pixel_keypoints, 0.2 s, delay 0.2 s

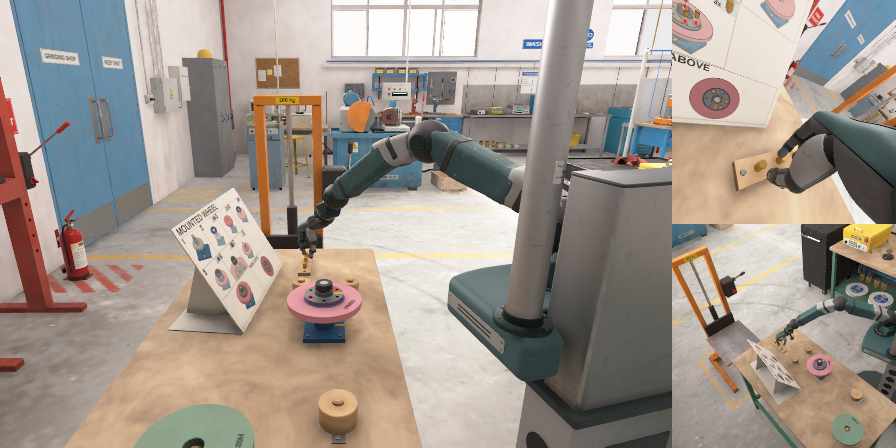R -92 93 1364, -4 96 28, -65 -24 72, 10, tips 15 29 124, 15 64 125, 6 43 75. Base. Camera 572, 0 -95 -31

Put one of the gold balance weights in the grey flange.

R469501500470555503467552498i500501500m500500500 B500500500
